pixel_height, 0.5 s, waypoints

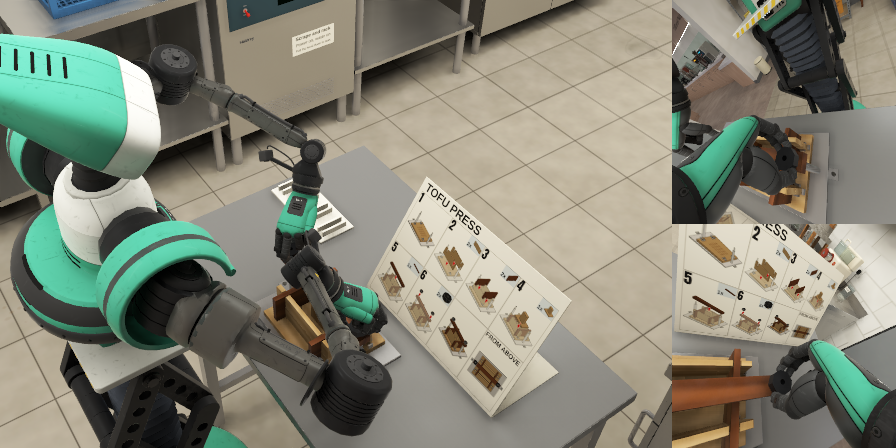R 51 1255 980, -1 100 1, 100 0 4, 29, tips 15 25 124, 24 69 126, 6 69 125, -10 43 55, -22 42 51. L -89 1256 1187, 0 100 0, 34 0 94, 29, tips 14 -25 124, 24 -68 125, 7 -69 125, -10 -43 56, -22 -42 51. Base. Camera 1409, 0 70 71, 100 -1 0

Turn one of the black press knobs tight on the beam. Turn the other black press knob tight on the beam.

R357324155498560501486t503520494i498489497m500490496r500500500l501499500 L290248154500560500486t500482495i499509497m499509497r500500500l501500500 B501500500
